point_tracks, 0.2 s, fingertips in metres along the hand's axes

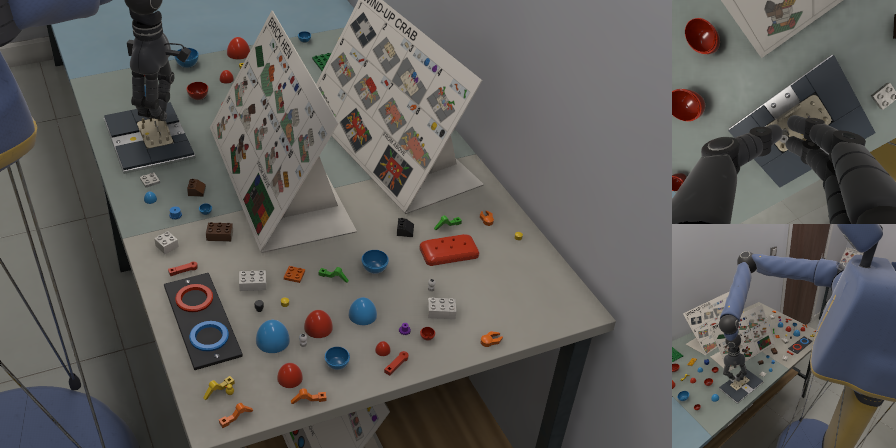R -381 -250 2008, -1 76 65, -30 62 -73, 5, tips 0 -14 176, 15 14 178, -15 13 178. Base. Camera 1999, 1 -75 -66
0: (150.7, 57.7, 1.930)
1: (159.7, 103.6, 2.017)
2: (154.7, 109.7, 1.999)
3 thumb: (0.000, -0.014, 0.176)
4 index: (0.015, 0.014, 0.178)
5 middle: (-0.015, 0.013, 0.178)
base: (0.000, 0.000, 0.000)

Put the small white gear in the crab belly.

0: (150.8, 58.1, 1.930)
1: (159.7, 104.2, 2.017)
2: (155.1, 109.8, 2.000)
3 thumb: (0.000, -0.013, 0.176)
5 middle: (-0.015, 0.012, 0.178)
